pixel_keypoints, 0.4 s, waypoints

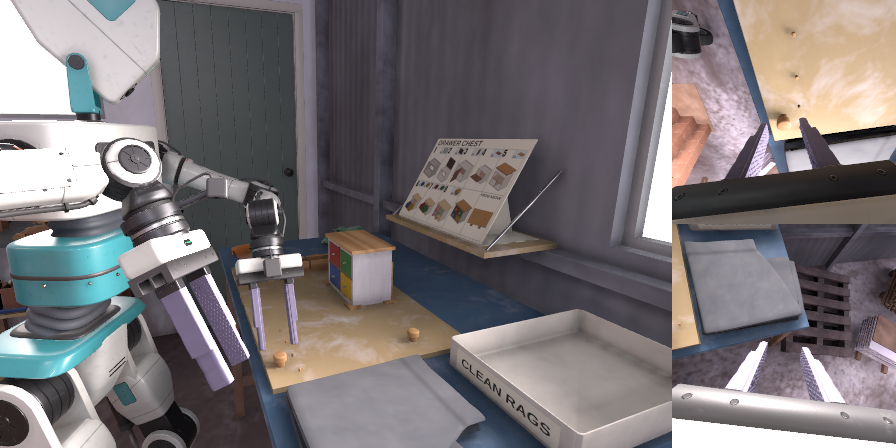R -129 168 462, 45 89 4, -5 7 -100, 55. L -114 230 757, 15 97 -19, 94 -8 34, 52. Base. Camera 448, 0 -98 -22

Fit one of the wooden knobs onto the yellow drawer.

R347575500 L435598494460685494424695494
